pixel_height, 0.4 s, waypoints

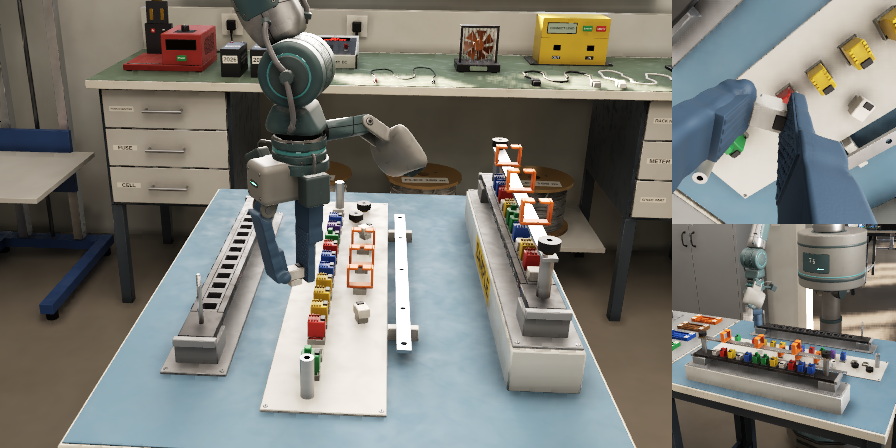R -40 409 855, 1 100 0, 85 -1 52, 21. Base. Camera 504, 0 38 93, 100 -1 0

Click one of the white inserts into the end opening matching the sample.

R243266095500555501479 B500500500
